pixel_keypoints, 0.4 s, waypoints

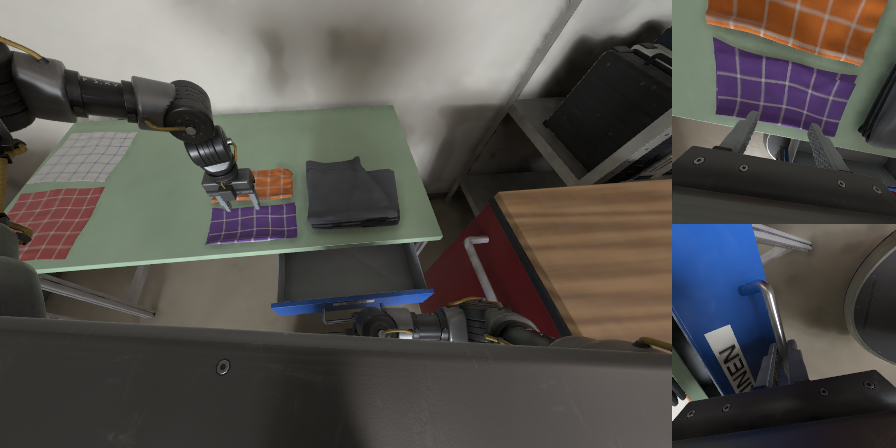R 65 284 707, -5 -8 100, 8 99 8, 12. L -265 -53 667, 0 53 85, 100 -8 5, 70. Base. Head 3 58. Camera 1452, 0 -53 -85

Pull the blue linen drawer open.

R528683488521642491521651489 L390426499 B500500500 E499500
